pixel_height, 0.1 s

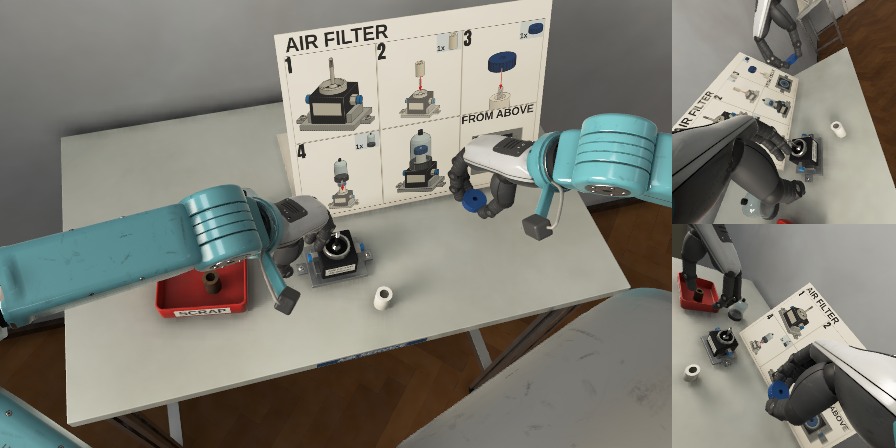R 211 616 402, 0 100 0, -61 0 79, 22, tips 16 27 124, 24 63 125, 6 65 125. L -15 662 337, -1 100 0, -61 0 -79, 40, tips 15 -19 124, 23 -74 125, 7 -74 125. Base. Camera 799, 4 86 50, 100 -5 0

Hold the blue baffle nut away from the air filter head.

R473198183500500500485t501520494i498490497m500490496 L340258137500503499499t500500500i500500500m500500500 B500500500
